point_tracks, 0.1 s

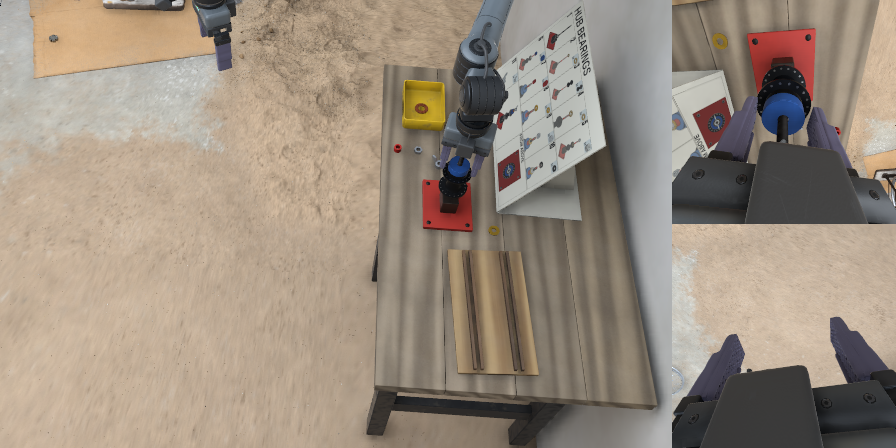R -246 -363 1472, -5 54 84, 42 78 -47, 94. L 256 -124 1490, -5 53 84, -95 -28 12, 55. Base. Camera 2153, 5 -54 -84
0: (208.8, -1.0, 1.371)
1: (205.5, 27.8, 1.499)
2: (224.3, 64.6, 1.445)
10: (470.8, 125.7, 1.388)
11: (441.1, 158.2, 1.494)
12: (476.4, 168.2, 1.485)
base: (0.000, 0.000, 0.000)

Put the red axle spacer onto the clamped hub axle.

10: (473.3, 119.5, 1.372)
11: (443.0, 152.8, 1.478)
12: (478.8, 162.9, 1.469)
